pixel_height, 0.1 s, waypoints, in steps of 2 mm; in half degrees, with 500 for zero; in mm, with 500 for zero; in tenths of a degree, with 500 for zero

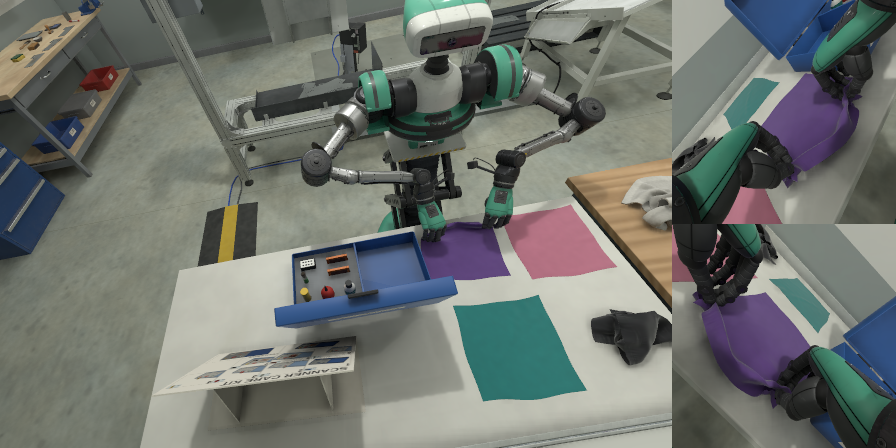R 212 907 623, -1 100 -2, 32 -1 -95, 0, tips 16 41 122, 21 53 125, 4 53 124, -13 51 122, -28 53 110. L 382 879 633, -1 100 -1, 35 1 94, 0, tips 17 -43 124, 20 -56 125, 7 -48 126, -12 -47 122, -28 -49 109. Base. Camera 1781, -11 78 61, 99 14 0

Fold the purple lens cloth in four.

R433234438500500500500t501511496i500492497m500497499r500501500l500499499 L485223451501500499500t503467482i500518492m498511494r500499500l500499500 B500500500
